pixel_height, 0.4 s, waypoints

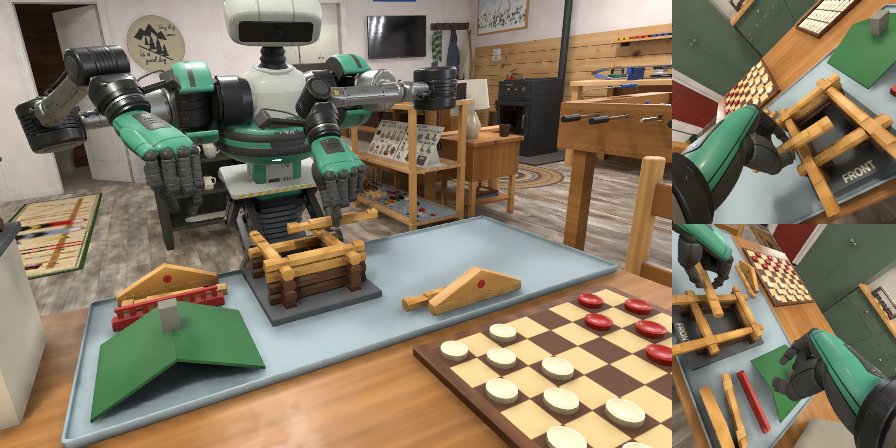R -230 160 600, 0 100 0, 85 0 -53, 12, tips 15 28 125, 15 66 126, 6 43 74, -10 40 66, -22 39 59. L -19 229 719, 1 100 -2, -35 2 93, 6, tips 15 -32 124, 15 -60 126, 7 -45 63, -10 -43 56, -22 -42 51. Base. Camera 340, -2 32 95, 100 6 0

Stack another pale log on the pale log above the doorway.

R181204180500500500501t500500500i500500500m500501500r500500500l500501500 L294223102500495501494t501490497i502510497m500500500r500501500l500500500 B500500500
